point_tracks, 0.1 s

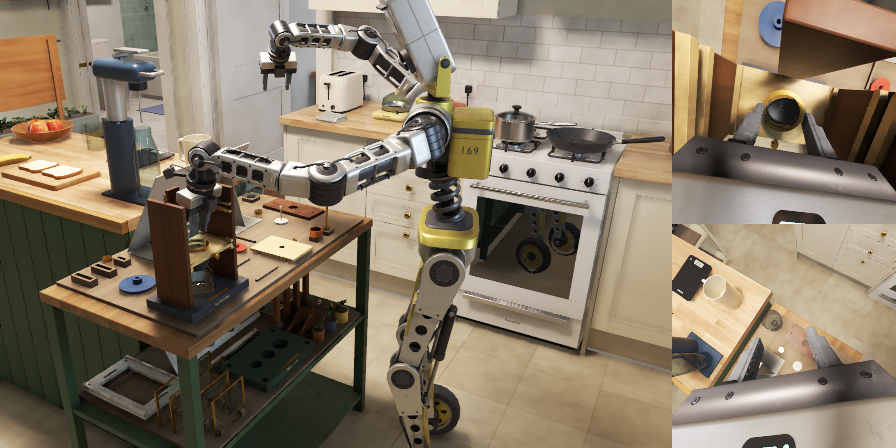R -193 -445 1981, -15 54 83, 97 -8 23, 60. L -350 18 1517, -23 84 50, 50 -33 80, 53. Base. Camera 804, 1 -92 -38
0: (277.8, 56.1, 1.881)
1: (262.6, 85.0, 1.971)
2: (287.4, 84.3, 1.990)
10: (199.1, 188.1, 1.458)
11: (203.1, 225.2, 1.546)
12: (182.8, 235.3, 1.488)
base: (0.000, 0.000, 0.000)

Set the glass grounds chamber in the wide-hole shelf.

10: (199.3, 190.2, 1.460)
11: (201.9, 227.9, 1.544)
12: (184.4, 236.6, 1.494)
